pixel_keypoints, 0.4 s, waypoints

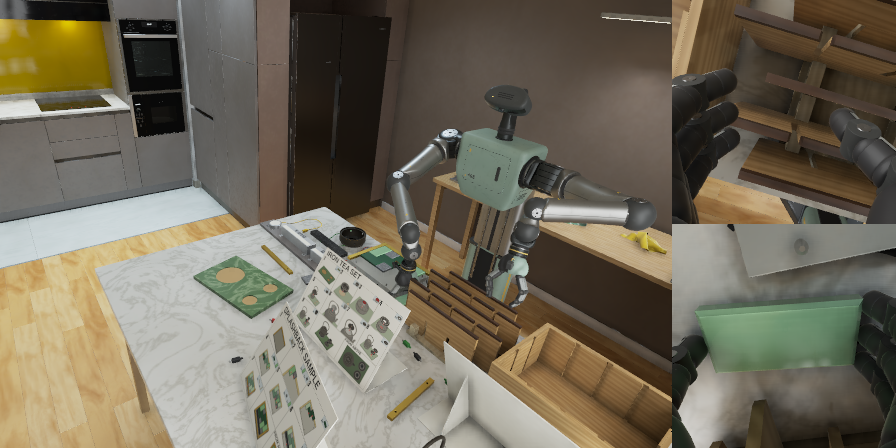R 269 304 1723, -7 87 48, 86 -19 47, 102, tips 0 -62 144, 23 57 147, 0 57 146, -23 57 146. L 546 242 1401, -29 95 11, -77 -30 57, 62, tips 0 41 145, 23 -39 147, 0 -39 147, -23 -39 147. Base. Camera 1080, 7 -88 -47

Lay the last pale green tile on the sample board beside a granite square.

R569575501554617504575606499t500518502i500491501m500492501r500490501 L676557500653602498674616502t500500500i500500500m500500500r500500500 B500500500
